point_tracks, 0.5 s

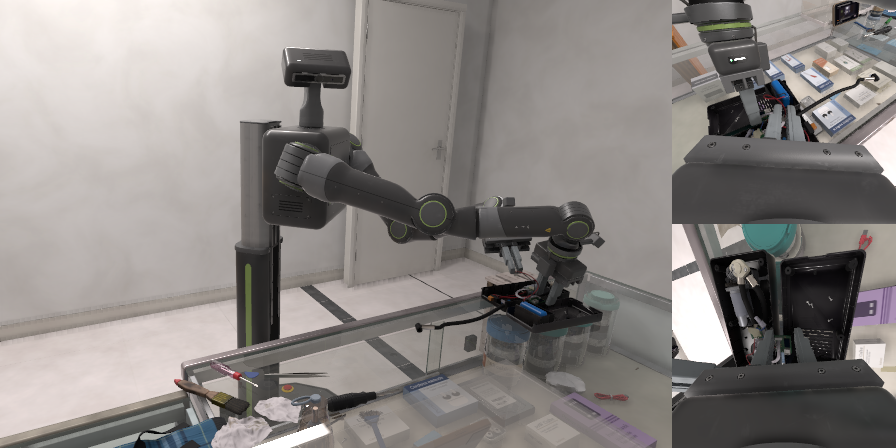R 494 167 1113, -5 83 55, 38 53 -76, 29. L 434 106 1140, -3 68 -74, -99 7 11, 7. Camera 478, 4 -96 -26
0: (560.3, 253.2, 1.046)
1: (537.1, 287.1, 1.131)
2: (551.9, 300.4, 1.094)
10: (503.0, 232.4, 1.228)
11: (508.8, 267.0, 1.141)
12: (520.2, 266.4, 1.138)

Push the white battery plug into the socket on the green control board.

0: (554.9, 248.4, 1.065)
1: (535.8, 287.5, 1.138)
2: (551.0, 298.4, 1.097)
10: (503.0, 232.5, 1.228)
11: (510.3, 267.0, 1.141)
12: (518.8, 266.5, 1.139)
